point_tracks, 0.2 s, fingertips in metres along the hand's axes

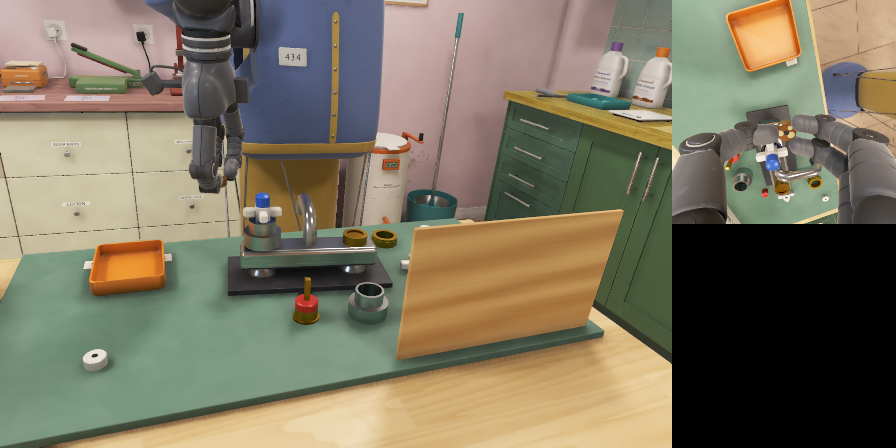R -172 -62 715, -5 85 52, 3 -52 85, 13, tips 0 -18 158, 15 17 160, -15 17 160. Base. Camera 410, 6 -91 -41
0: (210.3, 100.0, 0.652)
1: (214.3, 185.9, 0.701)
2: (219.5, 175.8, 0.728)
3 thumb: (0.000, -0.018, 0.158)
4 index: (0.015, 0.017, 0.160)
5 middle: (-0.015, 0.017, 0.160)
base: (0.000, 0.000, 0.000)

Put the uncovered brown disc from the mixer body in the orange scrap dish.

0: (175.2, 113.0, 0.655)
1: (181.8, 195.3, 0.710)
2: (183.9, 188.8, 0.727)
3 thumb: (0.000, -0.009, 0.152)
4 index: (0.015, 0.008, 0.155)
5 middle: (-0.015, 0.008, 0.155)
